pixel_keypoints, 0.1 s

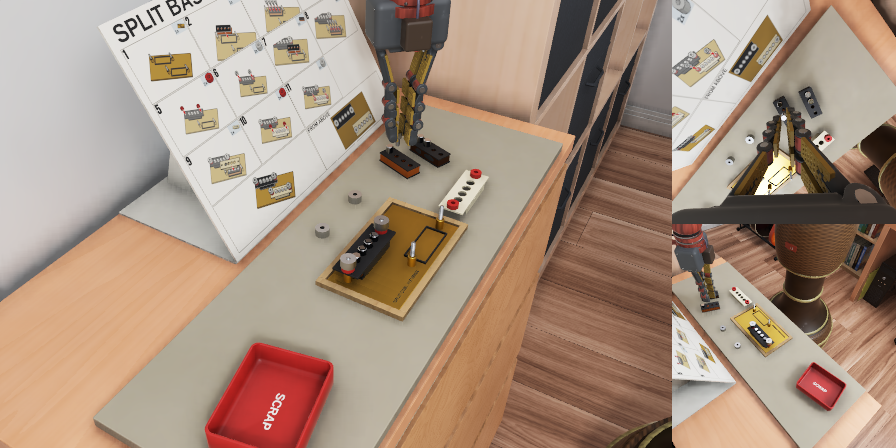R 85 -129 910, 1 78 63, 97 -15 17, 8. Camera 1335, 0 -77 -63

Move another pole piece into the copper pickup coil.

R567230503553358503571355502
